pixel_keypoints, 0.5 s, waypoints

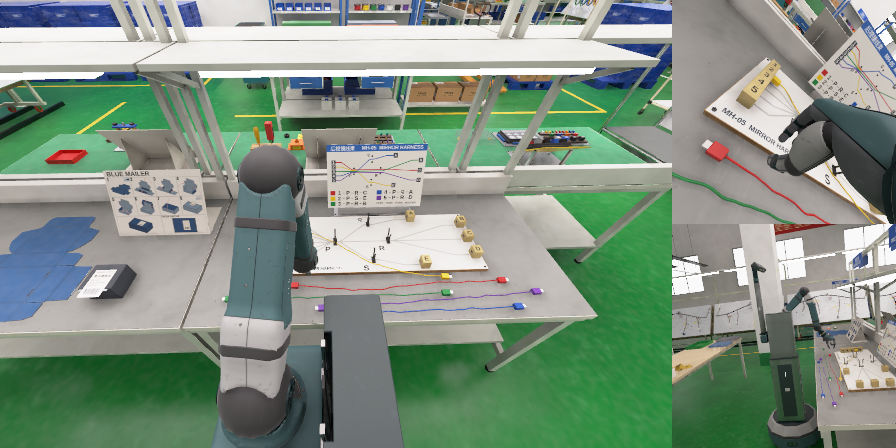R -98 164 938, 0 70 71, 9 -71 70, 13, tips 15 27 124, 15 67 126, 7 43 74. Base. Head -92 46. Camera 1709, 0 -70 -72

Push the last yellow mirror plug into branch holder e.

R470533500472569500474558500t500500500i500500500m499500500 B470500498 E501500
